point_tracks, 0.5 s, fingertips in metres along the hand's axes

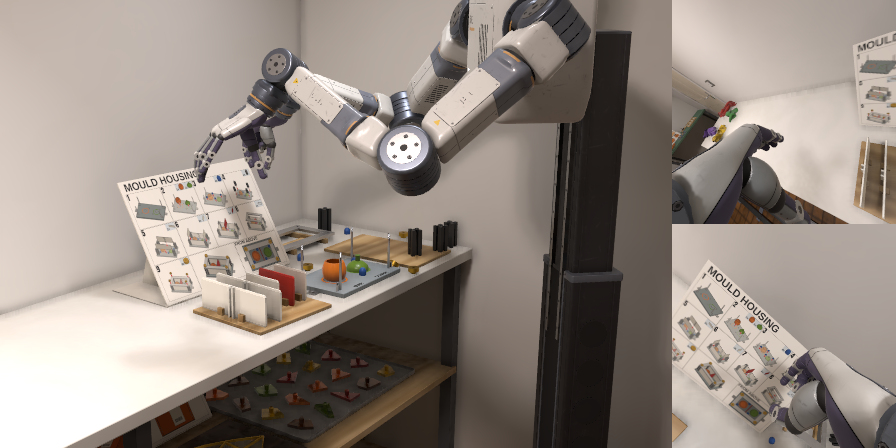R -186 -147 2128, 0 97 25, -86 -13 50, 18, tips 15 24 124, 15 69 125, 6 44 74, -10 40 66, -21 39 60. L -200 -96 1693, 0 97 25, 99 -3 14, 96, tips 15 12 123, 21 -106 124, 4 -106 125, -13 -107 122, -28 -104 102. Base. Camera 666, 0 -97 -25
0: (257.1, 112.5, 2.098)
1: (264.4, 162.9, 2.118)
2: (251.8, 161.4, 2.137)
3 thumb: (0.015, 0.024, 0.124)
4 index: (0.015, 0.069, 0.125)
5 middle: (0.006, 0.044, 0.074)
6 ring: (-0.010, 0.040, 0.066)
7 little: (-0.021, 0.039, 0.060)
10: (229.4, 110.4, 1.663)
11: (261.5, 172.0, 1.701)
12: (200.8, 173.7, 1.685)
13 thumb: (0.015, 0.012, 0.123)
14 index: (0.021, -0.106, 0.124)
15 middle: (0.004, -0.106, 0.125)
16 ring: (-0.013, -0.107, 0.122)
17 little: (-0.028, -0.104, 0.102)
base: (0.000, 0.000, 0.000)

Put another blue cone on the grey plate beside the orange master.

0: (278.4, 130.8, 2.239)
1: (283.9, 178.1, 2.256)
2: (274.4, 176.1, 2.281)
6 ring: (-0.010, 0.041, 0.065)
10: (229.5, 110.5, 1.663)
11: (261.5, 172.1, 1.701)
12: (200.9, 173.8, 1.685)
